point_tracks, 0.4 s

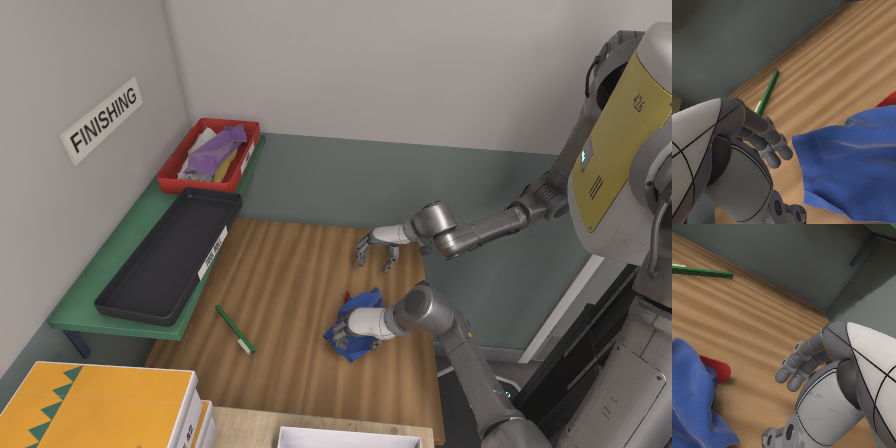R 107 115 1082, -20 77 60, -93 -34 13, 48, tips 13 19 134, 25 84 135, 7 84 135, -11 84 131. L 56 271 900, -8 70 71, 97 22 -11, 48, tips 13 -19 134, 25 -83 135, 7 -83 135, -11 -83 131. Base. Camera 885, 4 -75 -66
0: (384.8, 231.5, 1.009)
1: (384.4, 268.2, 1.077)
2: (361.6, 259.5, 1.086)
3: (0.013, 0.019, 0.134)
4: (0.025, 0.084, 0.135)
5: (0.007, 0.084, 0.135)
6: (-0.011, 0.084, 0.131)
10: (365.9, 310.9, 0.815)
11: (373.0, 342.2, 0.896)
12: (344.8, 334.8, 0.904)
13: (0.013, -0.019, 0.134)
14: (0.025, -0.083, 0.135)
15: (0.007, -0.083, 0.135)
16: (-0.011, -0.083, 0.131)
base: (0.000, 0.000, 0.000)

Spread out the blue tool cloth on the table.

0: (383.9, 245.6, 1.000)
1: (387.7, 281.1, 1.068)
2: (363.2, 274.9, 1.076)
3: (0.014, 0.018, 0.134)
6: (-0.011, 0.085, 0.131)
10: (364.4, 315.4, 0.842)
11: (372.5, 345.5, 0.923)
12: (345.1, 338.4, 0.932)
13: (0.013, -0.018, 0.134)
14: (0.025, -0.082, 0.135)
15: (0.007, -0.082, 0.135)
16: (-0.011, -0.084, 0.131)
